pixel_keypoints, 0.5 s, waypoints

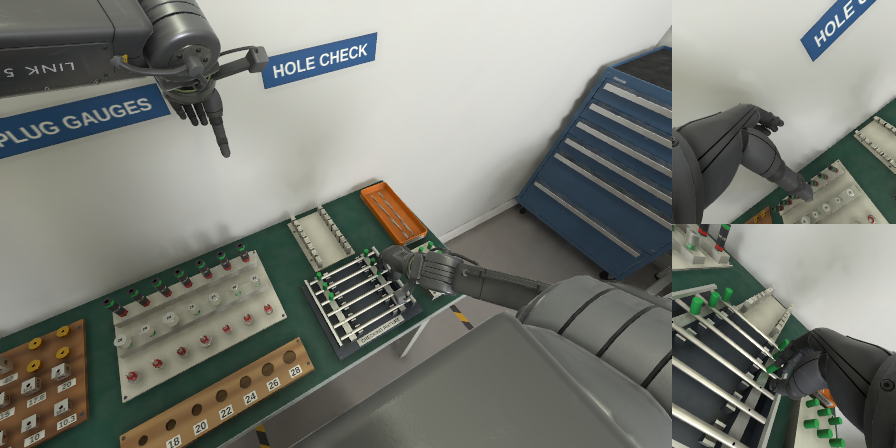R 126 121 735, -5 55 83, -49 -74 46, 15, tips 12 25 105, 20 53 105, 5 53 105, -8 34 55, -18 33 50. L -188 -143 467, 0 62 78, 48 69 -55, 81, tips 13 10 103, 18 -89 104, 3 -90 105, -11 -90 102, -24 -88 86. Base. Head -29 52. Camera 1556, 0 -62 -79

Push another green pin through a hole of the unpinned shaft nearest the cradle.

R599514562589557554582545549t500501500i500500500m499500500r500500500l500500500 L351241499 B500500500
